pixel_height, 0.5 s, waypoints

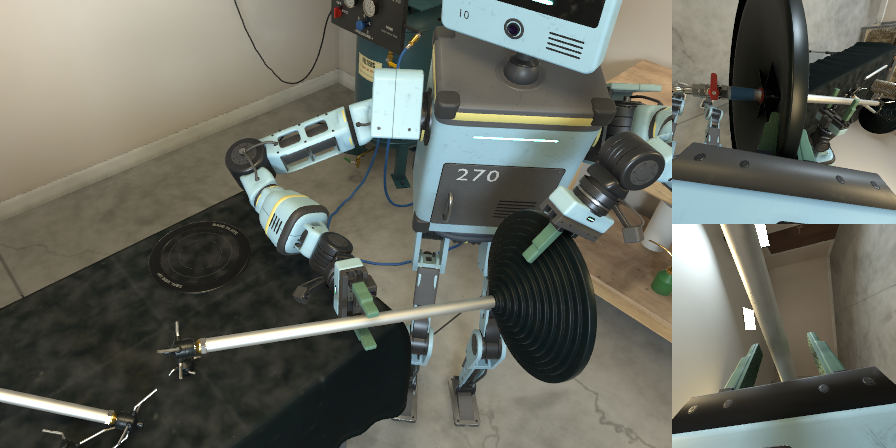R 63 746 558, 32 -14 -94, -1 99 -15, 64. L 344 664 646, -52 84 -16, -81 -55 -20, 15. Camera 959, 1 68 74, 100 -1 0

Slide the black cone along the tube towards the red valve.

R379326214500490504500 L483261305498500506485
